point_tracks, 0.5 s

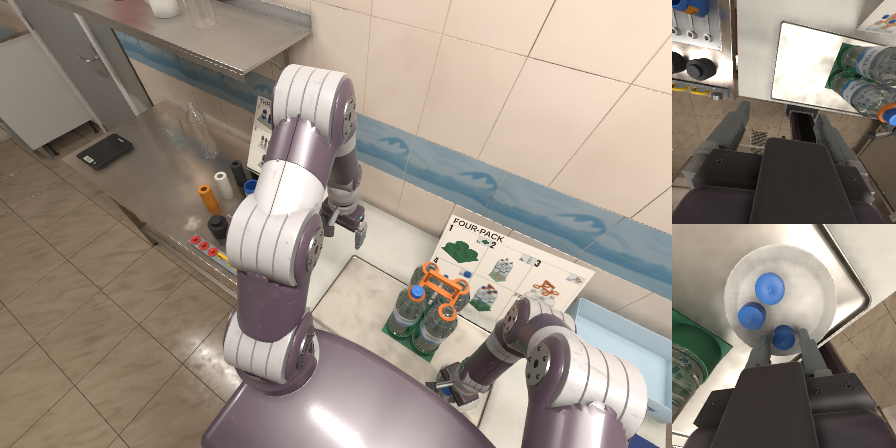R 333 490 911, 0 59 81, 34 76 -56, 42. L 17 27 823, 1 58 81, 83 45 -33, 94. Base. Camera 1059, 0 -59 -81
0: (460.7, 381.1, 0.815)
1: (441.8, 377.4, 0.929)
2: (453.2, 399.6, 0.894)
10: (342.1, 204.8, 0.725)
11: (359.7, 243.1, 0.804)
12: (324.1, 223.5, 0.841)
base: (0.000, 0.000, 0.000)

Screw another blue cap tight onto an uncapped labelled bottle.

0: (460.9, 381.2, 0.814)
1: (445.7, 384.5, 0.917)
2: (449.3, 391.6, 0.906)
10: (342.0, 205.0, 0.725)
11: (359.7, 243.3, 0.804)
12: (324.0, 223.6, 0.841)
